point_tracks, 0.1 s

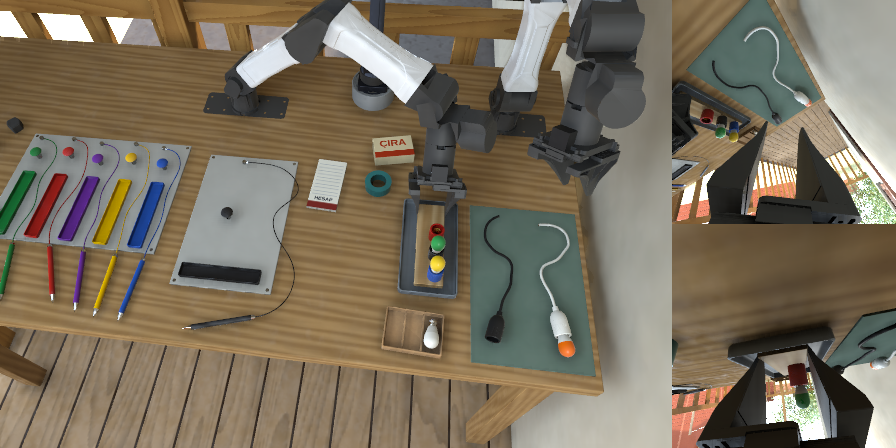R 194 -29 1047, -4 93 35, 99 8 -10, 53. L 393 -65 835, -2 84 54, 56 46 -69, 40. Camera 897, -3 -52 -85
0: (436.8, 150.4, 1.005)
1: (412.3, 207.2, 1.051)
2: (448.6, 209.9, 1.043)
10: (599.9, 111.7, 0.770)
11: (594.5, 190.3, 0.814)
12: (561.7, 175.2, 0.856)

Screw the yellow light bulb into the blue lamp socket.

0: (436.8, 150.9, 1.005)
1: (414.8, 207.9, 1.051)
2: (446.2, 210.3, 1.044)
10: (599.9, 111.7, 0.770)
11: (594.5, 190.3, 0.814)
12: (561.6, 175.2, 0.856)
